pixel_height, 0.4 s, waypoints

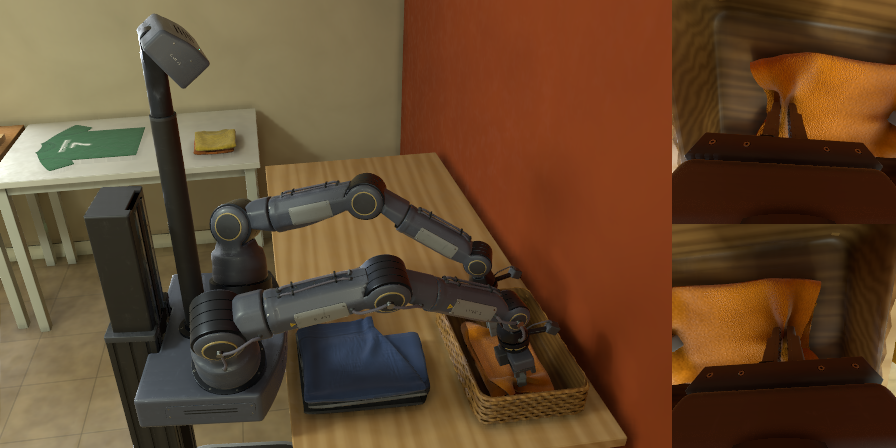R 404 1077 1108, 24 97 8, 13 5 -99, 8. L 378 1079 1290, 25 97 -2, 13 -6 -99, 11. Base. Camera 1111, -1 50 86, 100 3 0

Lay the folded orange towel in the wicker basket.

R520381030496500500532 L491326030504500501530 B500500500
